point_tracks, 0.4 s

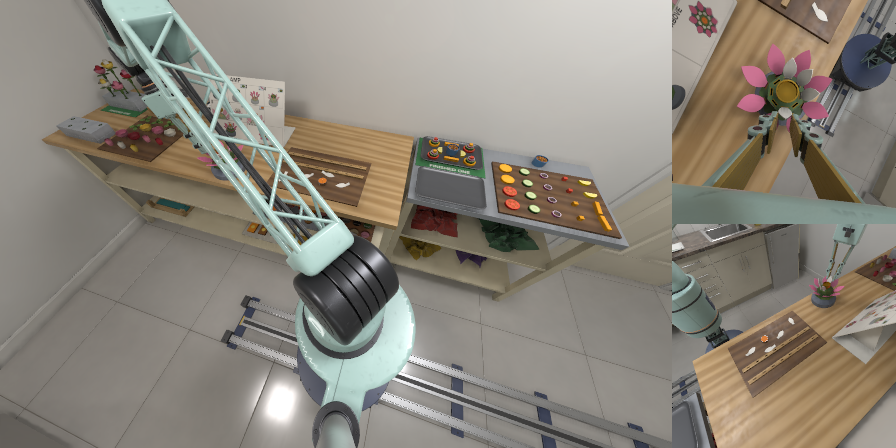R -589 -346 996, 25 61 75, 5 77 -64, 25. Base. Camera 745, 0 -58 -81
0: (181.7, 119.4, 0.905)
1: (204.1, 142.5, 1.010)
2: (200.8, 148.0, 0.981)
base: (0.000, 0.000, 0.000)

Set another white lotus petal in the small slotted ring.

0: (181.4, 119.1, 0.904)
1: (204.4, 141.4, 1.014)
2: (200.0, 148.7, 0.976)
